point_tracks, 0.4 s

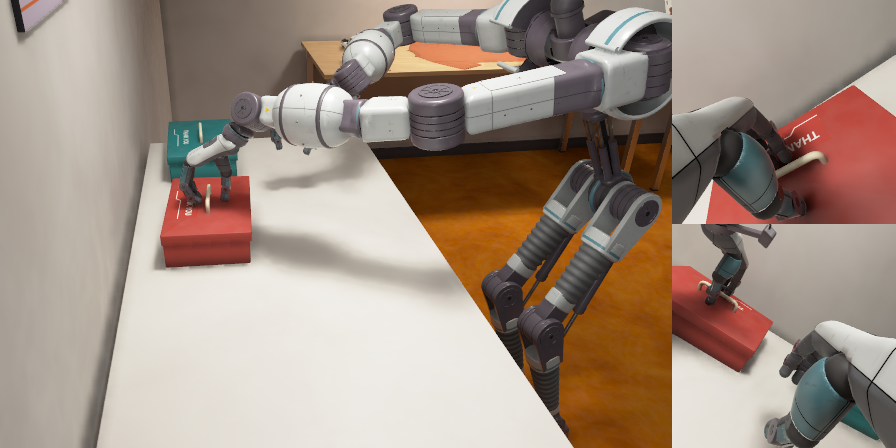R -122 -225 1781, -27 87 42, -95 -17 -26, 61, tips 21 17 153, 30 99 155, 6 99 154. L -325 -74 1567, -6 88 47, 98 -3 18, 45, tips 23 -16 156, 30 -82 155, 5 -81 155. Base. Camera 789, 2 -88 -47
0: (302.9, 104.9, 1.731)
1: (306.1, 147.4, 1.792)
2: (278.6, 141.6, 1.770)
3: (0.021, 0.017, 0.153)
4: (0.030, 0.099, 0.155)
5: (0.006, 0.099, 0.154)
10: (204.2, 149.0, 1.511)
11: (219.4, 193.3, 1.573)
12: (193.0, 194.0, 1.561)
13: (0.023, -0.016, 0.156)
14: (0.030, -0.082, 0.155)
15: (0.005, -0.081, 0.155)
base: (0.000, 0.000, 0.000)

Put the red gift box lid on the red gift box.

0: (303.0, 104.9, 1.731)
1: (306.2, 147.4, 1.792)
2: (278.7, 141.6, 1.770)
4: (0.030, 0.098, 0.155)
5: (0.006, 0.100, 0.154)
10: (204.4, 138.8, 1.499)
11: (218.9, 184.2, 1.560)
12: (192.7, 184.5, 1.548)
13: (0.022, -0.024, 0.154)
14: (0.030, -0.091, 0.155)
15: (0.005, -0.090, 0.155)
